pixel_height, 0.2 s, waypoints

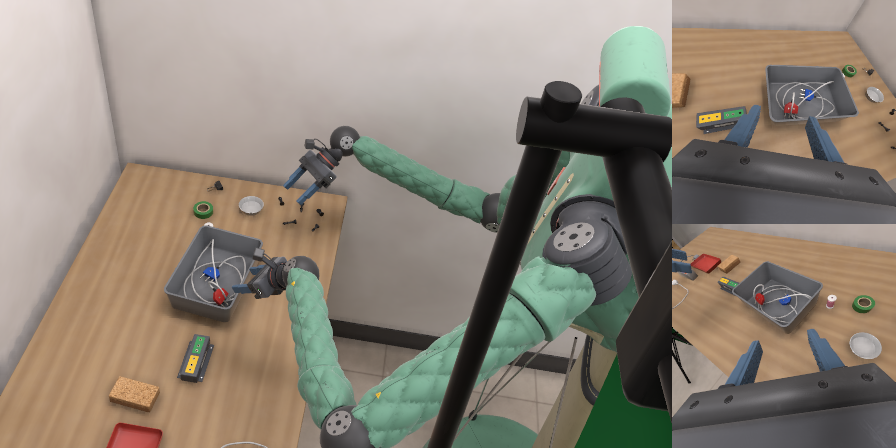R -14 1453 1577, -66 62 -43, -55 0 84, 64. L -125 1452 1236, -67 62 41, 53 0 85, 64. Camera 1675, 5 71 71, 100 -7 0

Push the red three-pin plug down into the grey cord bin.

R294191222 L242278215496499492460
